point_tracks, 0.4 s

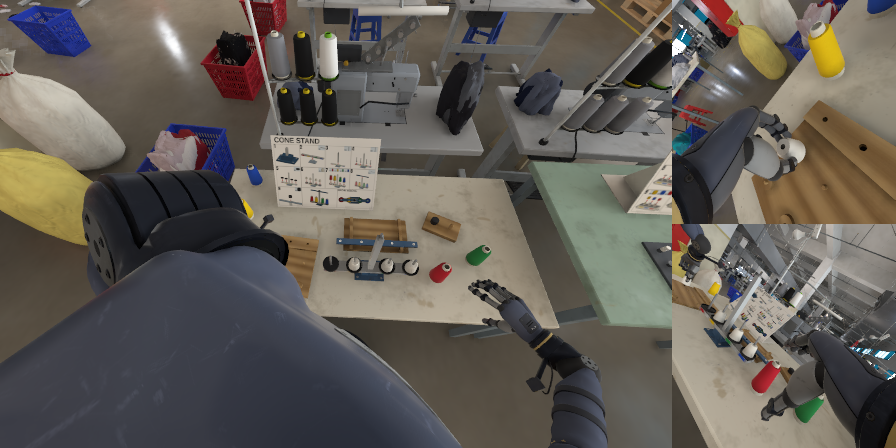R 418 235 698, -34 -3 94, -42 -89 -18, 96, tips 15 -12 123, 21 106 124, 4 106 125, -13 107 122, -28 104 102. L -330 104 900, 0 50 87, 91 36 -20, 29, tips 15 -24 124, 24 -68 125, 6 -68 126, -10 -40 62, -21 -40 56. Base. Head 44 60. Camera 889, 0 -50 -87
0: (523.7, 320.8, 0.585)
1: (485.1, 320.2, 0.708)
2: (472.8, 287.0, 0.687)
3: (0.015, -0.012, 0.123)
4: (0.021, 0.106, 0.124)
5: (0.004, 0.106, 0.125)
6: (-0.013, 0.107, 0.122)
7: (-0.028, 0.104, 0.102)
10: (235.4, 236.4, 0.796)
11: (252.4, 253.3, 0.895)
12: (241.5, 248.3, 0.905)
13: (0.015, -0.024, 0.124)
14: (0.024, -0.068, 0.125)
15: (0.006, -0.068, 0.126)
16: (-0.010, -0.040, 0.062)
17: (-0.021, -0.040, 0.056)
base: (0.000, 0.000, 0.000)
head: (0.769, 1.048)

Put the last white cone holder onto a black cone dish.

0: (523.8, 321.0, 0.584)
1: (485.2, 320.3, 0.707)
2: (472.9, 287.1, 0.687)
10: (248.6, 233.7, 0.749)
11: (262.6, 251.7, 0.849)
12: (255.7, 246.7, 0.858)
13: (0.016, -0.035, 0.123)
14: (0.023, -0.063, 0.124)
15: (0.006, -0.062, 0.124)
16: (-0.010, -0.041, 0.058)
17: (-0.021, -0.040, 0.053)
head: (0.767, 1.047)
